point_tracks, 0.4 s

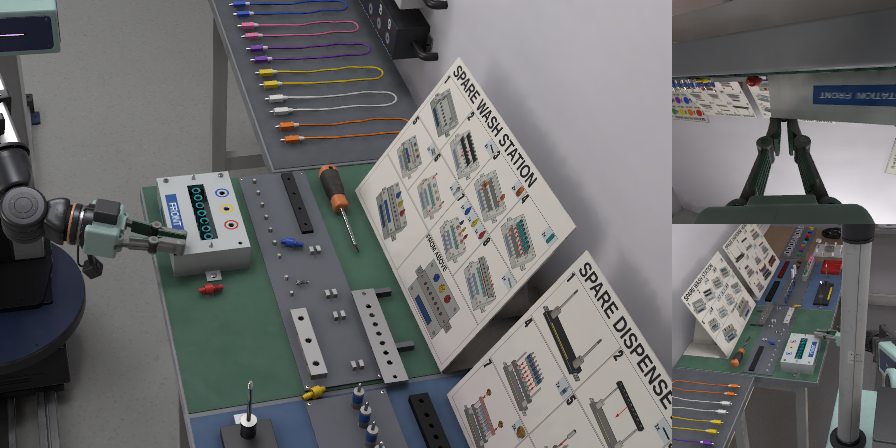R -246 28 1561, 97 18 16, -1 -67 75, 8. Base. Camera 1137, 9 -74 -66
0: (96.0, 227.7, 1.541)
1: (173.9, 247.6, 1.551)
2: (175.9, 235.3, 1.571)
base: (0.000, 0.000, 0.000)

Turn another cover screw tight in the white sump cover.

0: (96.0, 227.6, 1.541)
1: (173.4, 250.9, 1.545)
2: (176.5, 232.0, 1.577)
